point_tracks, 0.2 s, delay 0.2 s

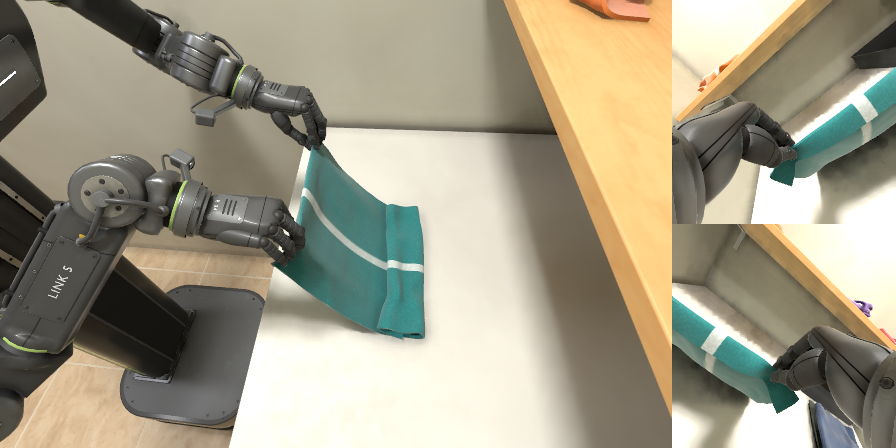R -59 21 443, 47 49 73, 88 -19 -44, 0, tips 14 32 105, 18 44 106, 4 45 106, -11 38 103, -23 40 92. L -37 -135 554, 45 62 64, -88 18 44, 0, tips 12 -31 105, 17 -43 106, 4 -44 106, -11 -38 102, -23 -40 92. Base. Camera 1390, -5 -58 -81
0: (226.4, 187.3, 0.355)
1: (284.2, 240.0, 0.448)
2: (296.7, 237.5, 0.439)
3: (0.014, 0.032, 0.105)
4: (0.018, 0.044, 0.106)
5: (0.004, 0.045, 0.106)
6: (-0.011, 0.038, 0.103)
7: (-0.023, 0.040, 0.092)
10: (270.7, 76.8, 0.477)
11: (307.3, 143.5, 0.558)
12: (317.6, 140.0, 0.549)
13: (0.012, -0.031, 0.105)
14: (0.017, -0.043, 0.106)
15: (0.004, -0.044, 0.106)
16: (-0.011, -0.038, 0.102)
17: (-0.023, -0.040, 0.092)
base: (0.000, 0.000, 0.000)

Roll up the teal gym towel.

0: (219.5, 186.7, 0.354)
1: (279.4, 239.6, 0.446)
2: (291.7, 237.1, 0.437)
3: (0.020, 0.074, 0.076)
4: (0.015, 0.018, 0.091)
5: (0.004, 0.031, 0.098)
6: (-0.011, 0.039, 0.102)
7: (-0.023, 0.041, 0.092)
10: (266.3, 75.5, 0.475)
11: (304.1, 142.5, 0.556)
12: (314.3, 138.9, 0.547)
13: (0.020, -0.073, 0.077)
14: (0.015, -0.018, 0.092)
15: (0.004, -0.030, 0.098)
base: (-0.086, -0.006, -0.003)
